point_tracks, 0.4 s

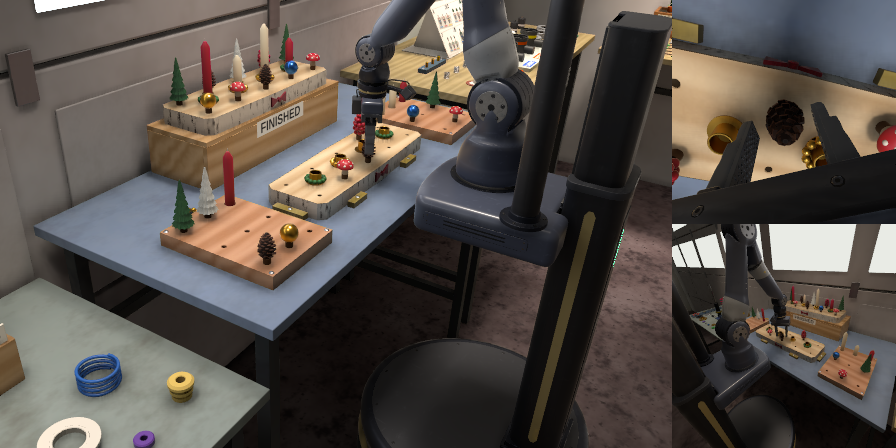R 78 -188 1544, -3 87 49, -3 49 -87, 50. Base. Camera 680, 4 -87 -49
0: (371.3, 94.0, 1.485)
1: (367.9, 137.6, 1.574)
2: (368.4, 149.0, 1.514)
base: (0.000, 0.000, 0.000)

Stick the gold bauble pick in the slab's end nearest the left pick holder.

0: (366.8, 79.8, 1.434)
1: (364.1, 125.7, 1.523)
2: (363.2, 137.0, 1.462)
